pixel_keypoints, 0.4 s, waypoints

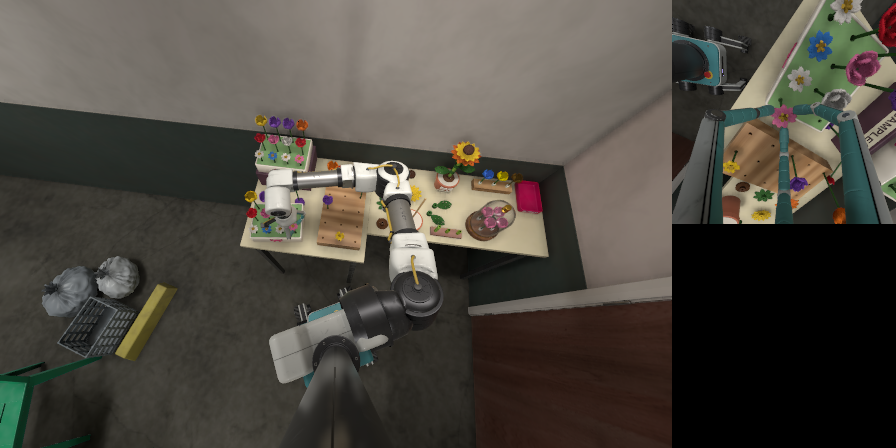R -179 8 1105, 0 25 97, -1 -97 25, 33, tips 0 -23 199, 19 11 199, -21 12 199. Base. Camera 1178, 0 -36 -93

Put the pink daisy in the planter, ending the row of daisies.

R452491512457510512456497509t500510497i485491495m515490494 B500500500
